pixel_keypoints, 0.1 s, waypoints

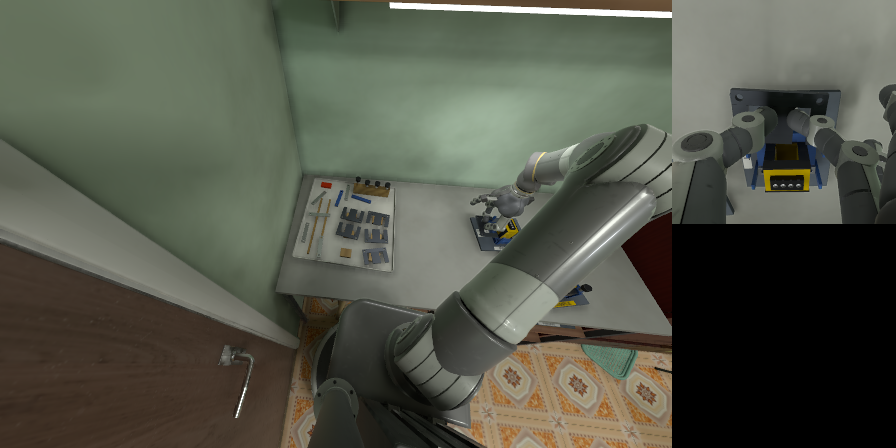R 589 -10 870, 0 53 85, 10 -84 53, 8, tips 0 -18 177, 30 95 177, 0 13 179, -30 94 176. Base. Camera 835, 0 -53 -85

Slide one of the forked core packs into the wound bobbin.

R676466501656496505655491498t500512495i500500500m500482492r500500500 B500500500
